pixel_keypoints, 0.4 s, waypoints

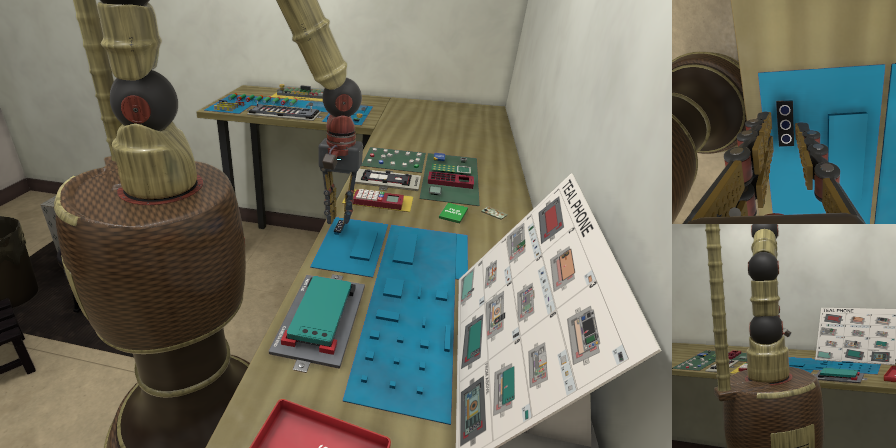R 8 -25 1086, -2 86 50, 97 14 -22, 24. Camera 577, 2 -86 -51

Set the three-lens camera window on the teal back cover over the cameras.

R504425509495490510512494510
